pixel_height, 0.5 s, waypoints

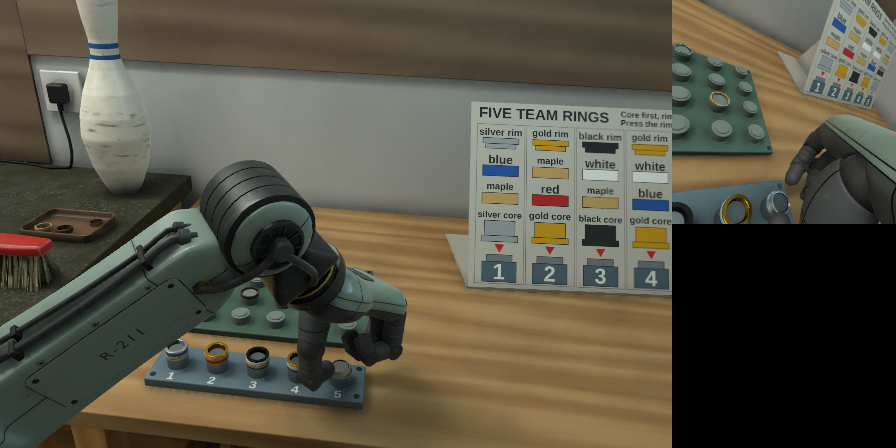R 26 383 433, 1 100 0, 73 -1 69, 19, tips 22 29 129, 23 83 130, 8 52 89, -13 48 79. Camera 414, 2 42 91, 100 -4 0

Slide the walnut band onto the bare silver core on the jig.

R338351046500500501499t500500500i500500500m500500500r500500500
